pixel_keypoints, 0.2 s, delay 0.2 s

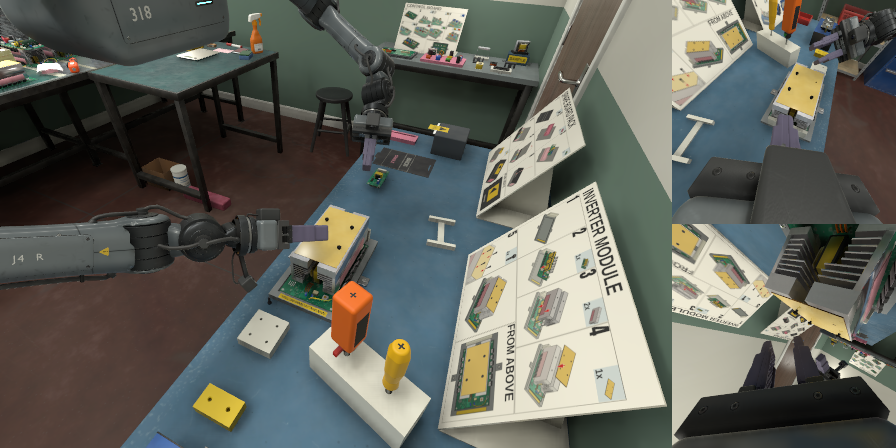R -35 17 636, 89 -2 46, -46 0 89, 28. L 75 -144 796, -16 93 -32, -99 -14 10, 0. Base. Camera 584, 4 -76 -65

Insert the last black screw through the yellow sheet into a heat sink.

R402527452468513497459534470 L536347500525409500536410500 B500500500
